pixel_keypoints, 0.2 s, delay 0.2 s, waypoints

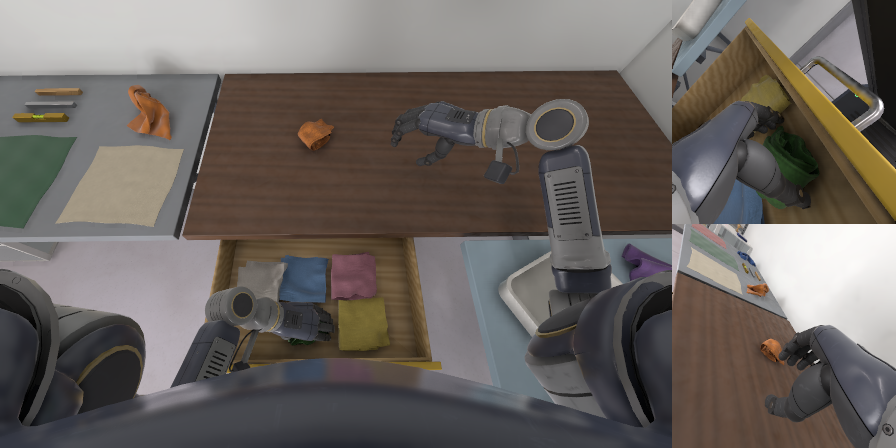R 150 -150 559, -33 23 92, -78 -61 -13, 50, tips 15 14 124, 21 79 125, 4 80 125, -13 80 122, -28 82 109. L -75 264 664, 0 45 89, -100 -7 3, 96, tips 15 10 123, 22 -104 124, 4 -104 125, -12 -105 122, -28 -100 105. Base. Head 0 63. Camera 1413, 0 -45 -89

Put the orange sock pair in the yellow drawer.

R614337500586406501558371499t500500500i499500500m500500500r500500500l500500500 L460651487445658488489663490t500500500i500500500m500500500r500500500l499498499 B500500500 E500500
